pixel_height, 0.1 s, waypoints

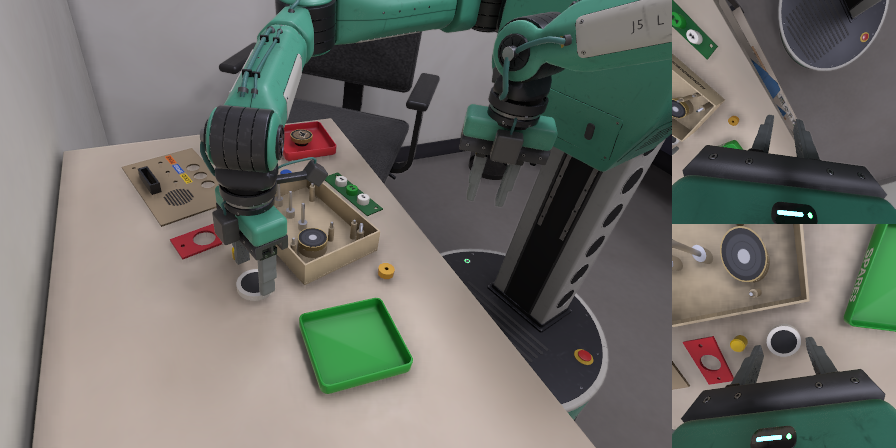R -88 471 461, 0 100 -1, 59 -1 -81, 63. L 241 373 540, 0 100 0, 96 0 -27, 30. Base. Camera 506, 4 63 77, 100 -6 0

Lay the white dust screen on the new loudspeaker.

R254274025 L485193133 B500500500
